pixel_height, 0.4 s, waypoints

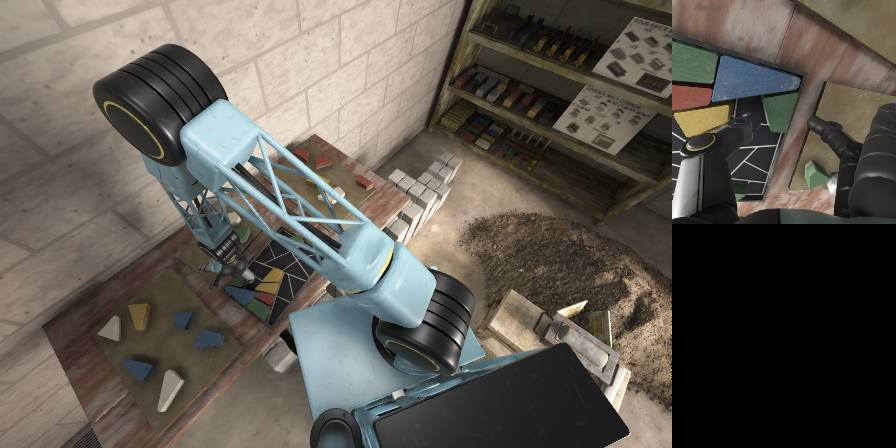R -361 951 365, -15 99 4, -92 -15 37, 63, tips 0 -44 176, 30 122 160, 0 43 178, -30 124 157. Base. Camera 1025, 0 85 52, 100 0 0

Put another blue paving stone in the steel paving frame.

R212284110499489495512t500493500i500504496m500506500r500500500 B500500500
